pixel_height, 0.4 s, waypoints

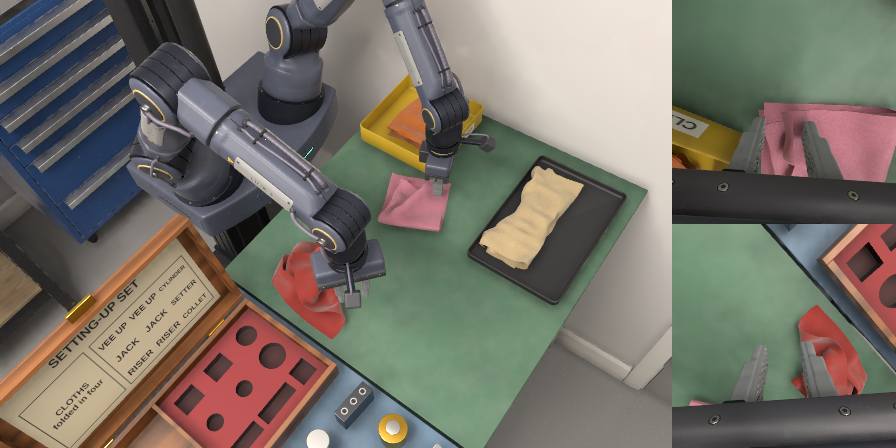R -68 929 477, 0 100 0, -98 0 -20, 30. L 117 1063 798, 0 100 0, -31 0 -95, 34. Camera 1091, -9 83 55, 99 10 0

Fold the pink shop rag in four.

L438175051500514500500
